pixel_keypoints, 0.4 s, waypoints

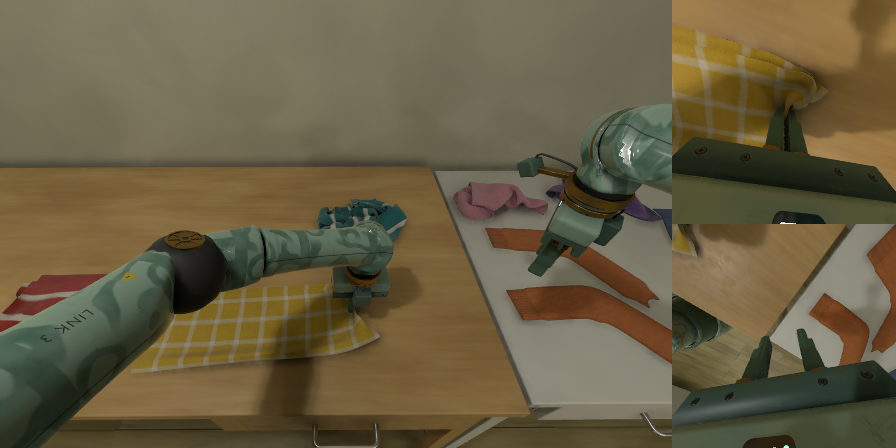R 335 57 476, 0 70 71, 65 -54 53, 36. L 41 184 658, -8 71 70, 99 0 10, 4. Base. Head 0 45. Camera 1408, 0 -71 -71

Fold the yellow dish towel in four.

R747468502698568498708534504 L518561465519611469511611471 B500500500 E500500
